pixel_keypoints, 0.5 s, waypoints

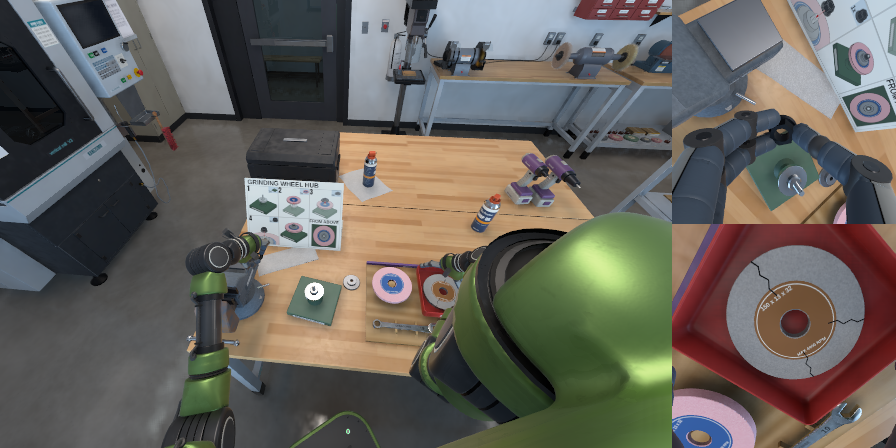R 395 222 940, 0 67 74, 63 57 -52, 126, tips 0 -96 132, 12 95 133, -12 95 133. L -251 101 816, -2 30 95, 67 -70 24, 10, tips 0 15 144, 12 -12 146, -12 -13 147. Base. Camera 1836, 0 -68 -74

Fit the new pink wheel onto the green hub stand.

R559550514538566503573594513t500500500i500500500m500500500 L410533500424542499419548502t500491497i500507497m500509496
